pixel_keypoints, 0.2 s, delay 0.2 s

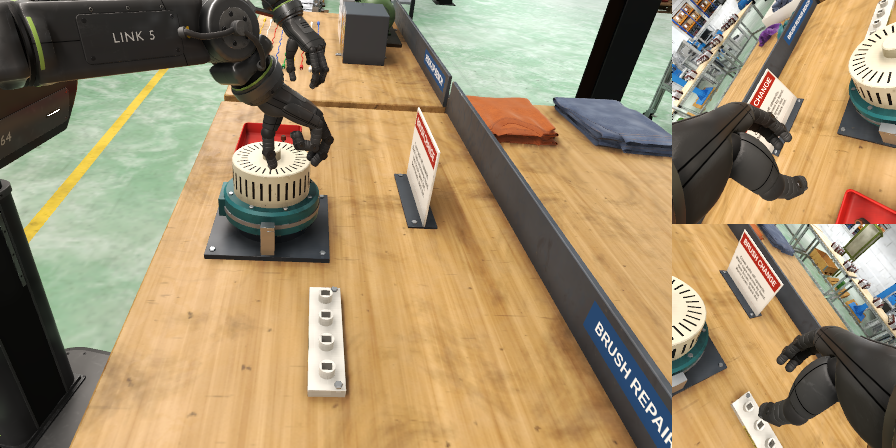R -59 -90 684, -8 82 57, 91 -18 38, 46, tips 13 10 105, 20 68 105, 5 68 106, -8 33 55, -18 33 50. L -66 -298 1021, -7 83 56, -84 -35 41, 40, tips 13 -13 104, 20 -66 105, 5 -66 105, -9 -34 55, -18 -33 49. Base. Camera 1435, 7 -82 -56

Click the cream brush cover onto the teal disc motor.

R463305482439438484481429482t500500500i500500500m500500500r500501501l500500500 L469191500456279499478288501t500500500i499499500m500500500r500500500l500500500
